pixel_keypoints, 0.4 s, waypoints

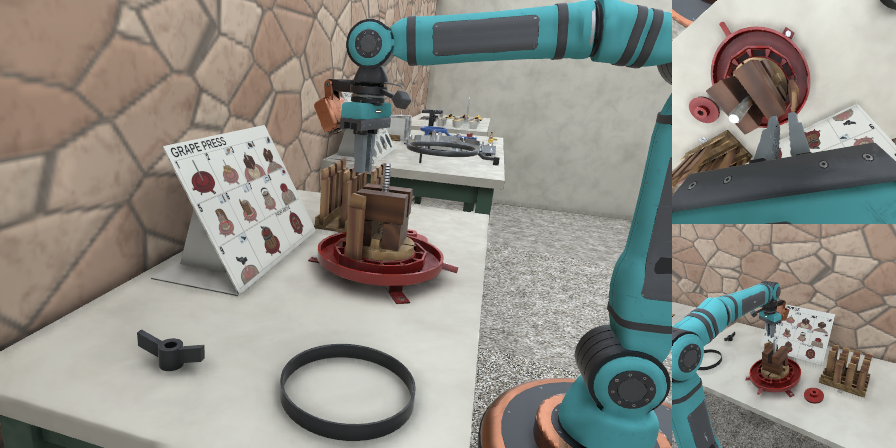R 53 -115 982, -6 95 29, -57 21 -79, 14. Base. Camera 418, 5 -95 -30

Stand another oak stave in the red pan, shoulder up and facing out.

R521318624516399625520404616 B500500500
